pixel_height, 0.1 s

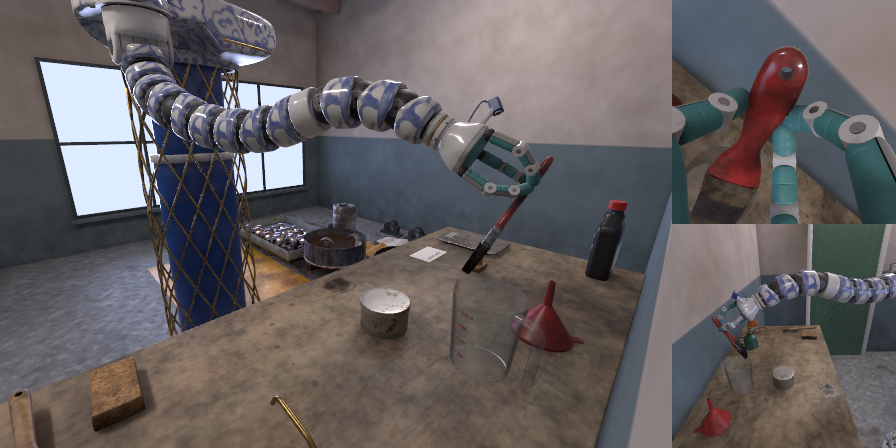R 300 80 483, 74 46 -49, -51 -8 -86, 16, tips 0 -34 146, 6 4 144, -6 4 144. Camera 419, 0 29 96, 100 -1 0

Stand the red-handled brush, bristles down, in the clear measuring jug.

R545184342509508481485t500524490i492485492m511484489
